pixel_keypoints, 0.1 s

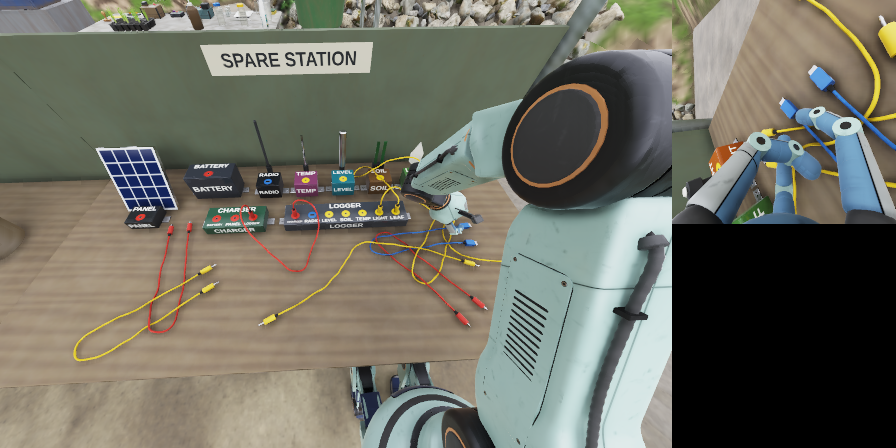R 371 -16 668, 71 30 63, -68 51 52, 34, tips 0 28 100, 21 12 146, -21 12 147. Base. Head -3 54. Camera 581, 0 -58 -81

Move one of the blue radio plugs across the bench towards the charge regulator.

R607471507633483502614500509t500500500i500500500m500500500 E500499
